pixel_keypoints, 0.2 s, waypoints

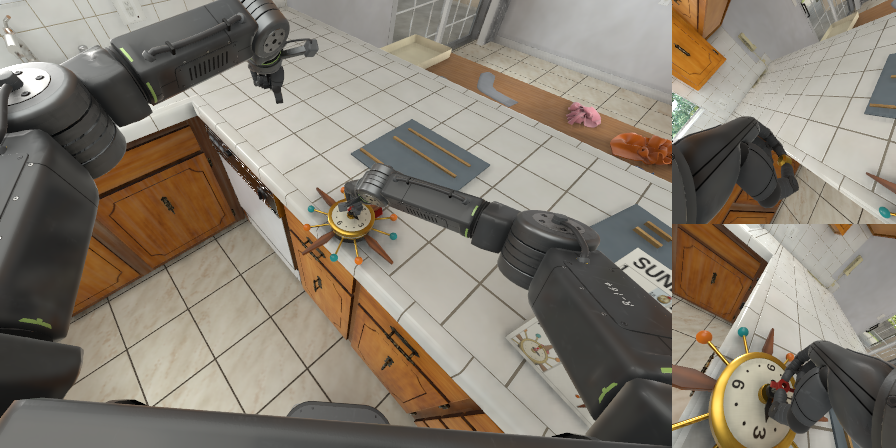R 44 -44 763, 0 59 80, -33 -76 56, 4, tips 15 26 90, 16 49 91, 5 37 55, -8 34 50, -17 32 45. L -125 -273 614, 0 59 81, 25 78 -57, 2, tips 15 -28 90, 15 -49 92, 5 -37 54, -8 -33 49, -17 -32 46. Base. Head 4 53. Camera 673, 0 -59 -80

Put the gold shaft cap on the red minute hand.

R518428507516479509514473503t501506497i501493497m500500500r500500500l500500500 L431221500443316503441310497t501494498i501506497m500500500r500500500l500500500 B500500500
